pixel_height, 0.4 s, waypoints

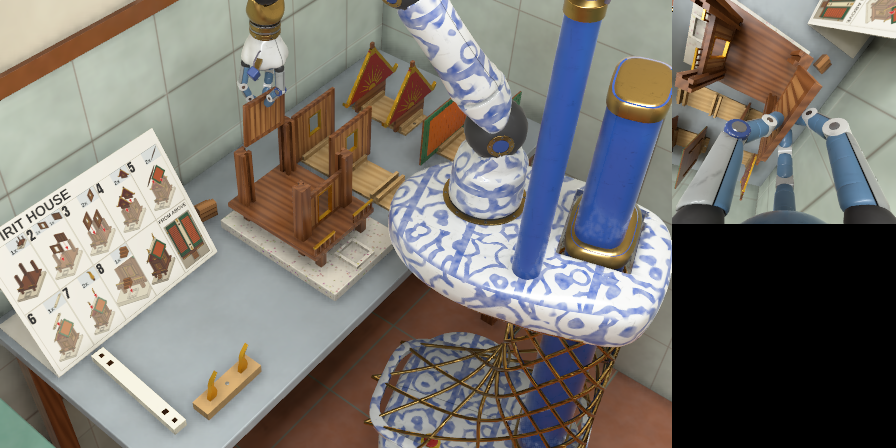R -143 1098 1443, -6 100 -4, -76 -2 65, 12, tips 0 -9 147, 13 9 148, -13 10 148. Base. Camera 1408, 0 71 70, 100 0 0

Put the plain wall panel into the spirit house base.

R265130229506500496489t500516491i492485493m508485493 B500500500
